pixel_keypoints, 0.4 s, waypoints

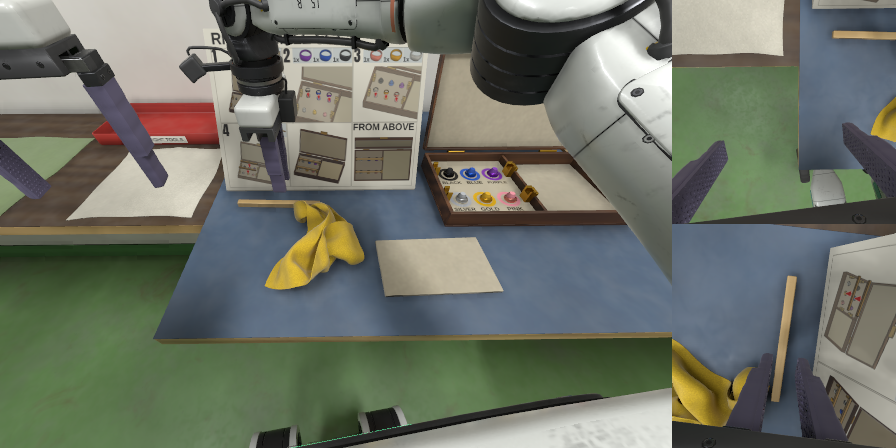R -106 -85 484, 0 66 75, 3 -75 66, 26. L -292 -54 306, 0 66 75, 99 -11 10, 128. Base. Head -9 49. Camera 375, 0 -66 -75

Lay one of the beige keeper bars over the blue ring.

R438388592446475578449453573 L162268500 B500500500
